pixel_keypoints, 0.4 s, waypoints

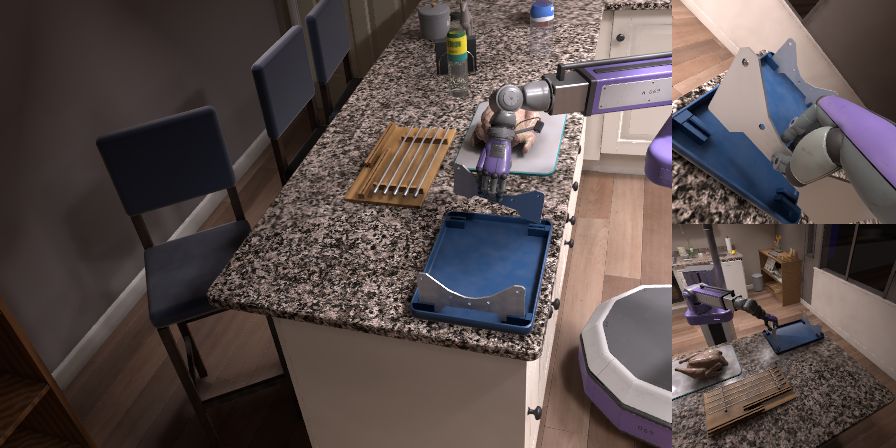R 399 -71 1602, 6 79 61, -33 59 -74, 0, tips 15 42 121, 20 58 121, 4 54 122, -12 53 119, -27 57 107. Base. Camera 1072, -16 -79 -59

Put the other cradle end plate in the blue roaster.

R663396513659459506659465505t499507497i500495498m501496499r500500500l500500500 B500500500
